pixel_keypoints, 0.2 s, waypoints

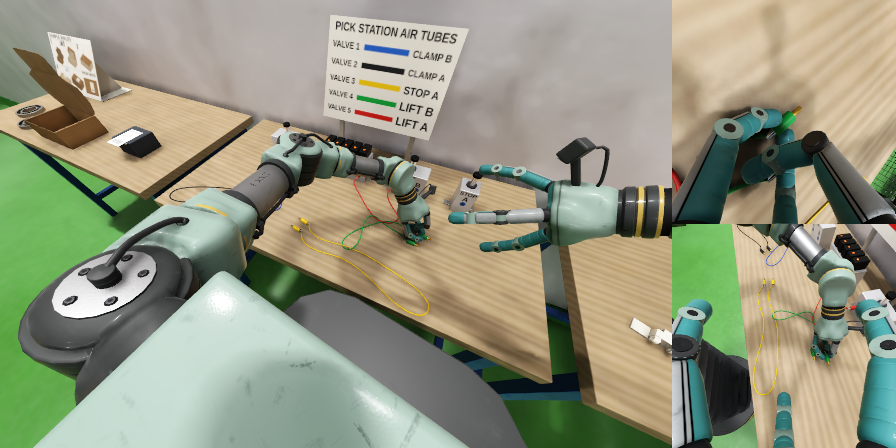R 247 -21 386, -63 -4 78, 77 -15 62, 142, tips 0 -82 147, 71 41 147, -71 41 147. L 280 33 726, 49 71 51, 74 -3 -67, 21, tips 0 -29 102, 11 -5 147, -13 -5 146. Base. Head 33 52. Camera 609, 0 -62 -79

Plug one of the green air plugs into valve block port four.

R744480502621489502657473502 L573474505588515511581515497t500500500i492497498m506495499 B500500500
